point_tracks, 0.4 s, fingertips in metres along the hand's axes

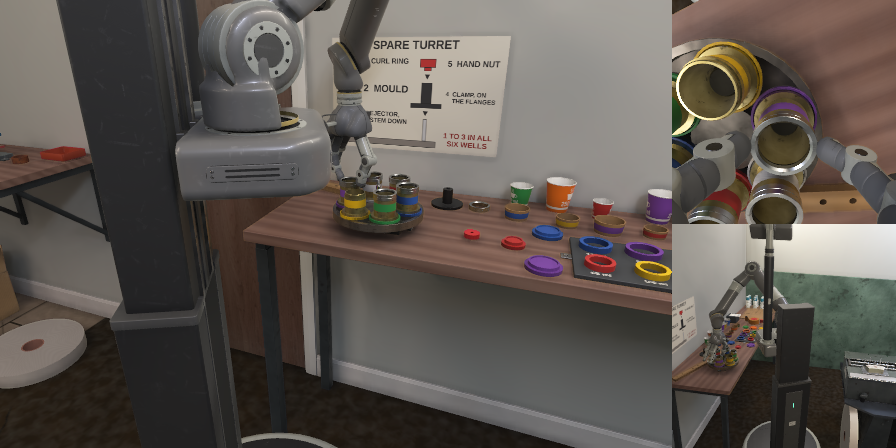R 35 -122 1158, 2 92 38, -66 -27 70, 52, tips 0 -39 176, 30 100 175, 0 36 178, -30 100 175. Base. Camera 458, -1 -92 -39
0: (348.6, 126.3, 1.112)
1: (359.0, 177.2, 1.133)
2: (339.5, 171.5, 1.183)
3 thumb: (0.000, -0.039, 0.176)
4 index: (0.030, 0.100, 0.175)
5 middle: (0.000, 0.036, 0.178)
6 ring: (-0.030, 0.100, 0.175)
base: (0.000, 0.000, 0.000)

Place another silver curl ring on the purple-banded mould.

0: (348.8, 119.6, 1.106)
1: (360.7, 171.4, 1.123)
2: (338.4, 165.1, 1.180)
3 thumb: (0.000, -0.043, 0.176)
4 index: (0.030, 0.114, 0.166)
5 middle: (0.000, 0.041, 0.178)
6 ring: (-0.030, 0.114, 0.166)
